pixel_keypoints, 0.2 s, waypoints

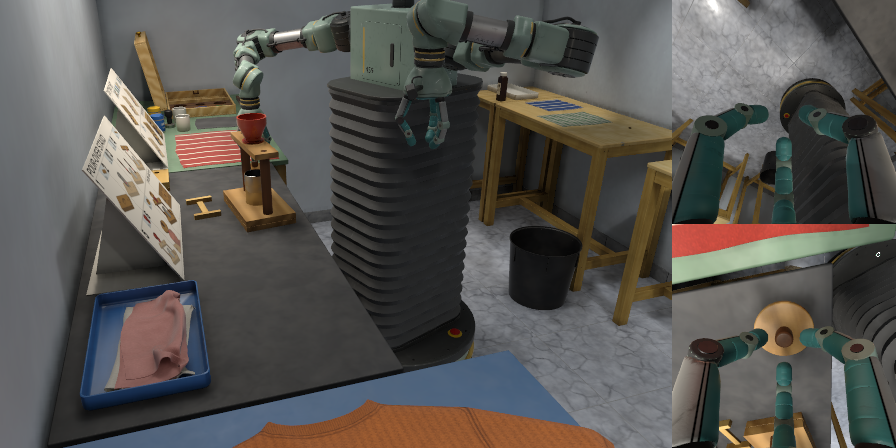R -260 -221 1794, 1 91 42, 92 15 -36, 38, tips 0 -27 147, 23 13 146, -23 14 146. L 185 -177 1180, 1 91 42, -100 2 -2, 36, tips 0 26 147, 23 -14 147, -22 -13 147. Base. Camera 607, -1 -91 -42

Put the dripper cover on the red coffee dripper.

R416350506409403507428407505t500500499i500500500m500500500 L591285500572372500602371500i500500500m500500500 B500500500
